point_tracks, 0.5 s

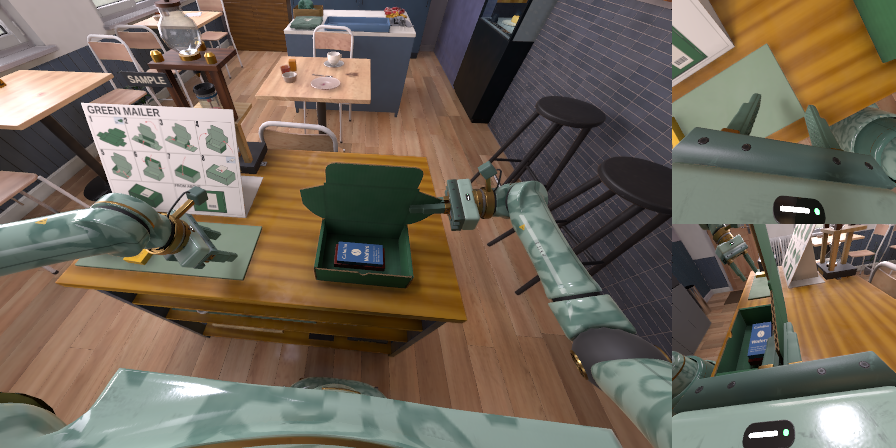R 186 -41 528, -96 4 28, 12 -85 52, 2. L -262 50 516, 21 23 95, 68 66 -31, 62. Base. Head 6 53. Camera 1347, 0 -61 -80
0: (471.4, 202.6, 0.495)
1: (414.2, 209.7, 0.522)
2: (413.6, 202.0, 0.534)
10: (174.9, 235.7, 0.402)
11: (231.0, 257.5, 0.503)
12: (212.3, 232.9, 0.529)
base: (0.000, 0.000, 0.000)
head: (0.099, 0.920)

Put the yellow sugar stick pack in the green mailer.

0: (471.4, 203.4, 0.496)
1: (414.4, 210.0, 0.525)
2: (413.8, 203.1, 0.535)
10: (112.1, 247.7, 0.409)
11: (183.2, 254.0, 0.520)
12: (156.5, 238.1, 0.534)
